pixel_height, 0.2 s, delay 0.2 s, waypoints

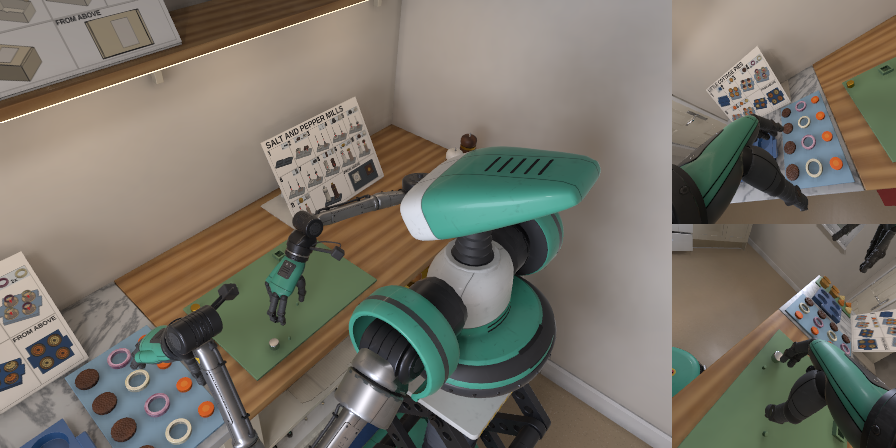R -112 958 790, 1 100 0, -57 1 -82, 69, tips 15 5 125, 24 88 126, 6 89 126, -10 41 66, -22 39 60. L -296 798 521, 0 100 0, 88 0 -47, 96, tips 15 12 123, 21 -106 124, 4 -106 125, -13 -107 122, -28 -104 102. Base. Camera 1037, 0 65 76, 100 0 0

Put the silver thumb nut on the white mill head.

R273331065500497501501t500500500i500500500m500500500r500500499l500500500 L175365240500501499500 B500499500
